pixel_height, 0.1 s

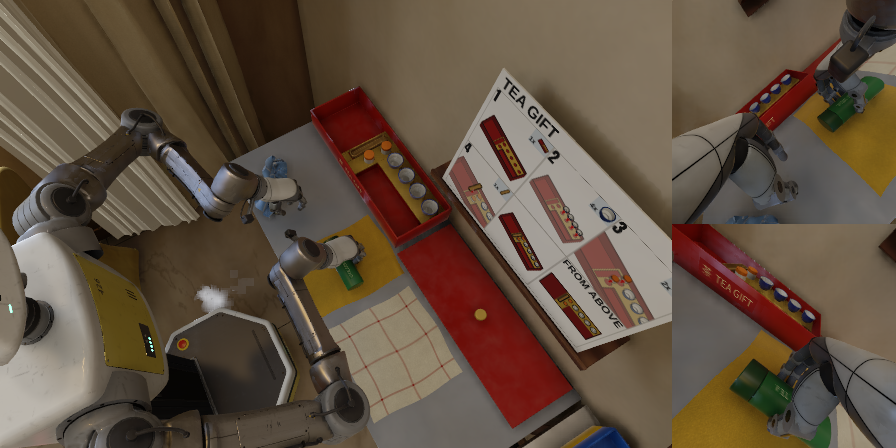R -49 1128 379, 0 100 0, 87 0 49, 46, tips 12 13 134, 25 75 136, 6 75 135, -12 74 132. L -191 1066 503, 0 100 -1, -95 0 -33, 19, tips 15 -26 134, 16 -75 136, 7 -47 80, -10 -43 71. Base. Camera 1169, -6 92 39, 100 6 0

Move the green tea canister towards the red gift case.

R342257039500500500485t498524496i499487497m500493498r500496499 L291209103500500500501t499500500i500500500m500500500r500500500 B500500500
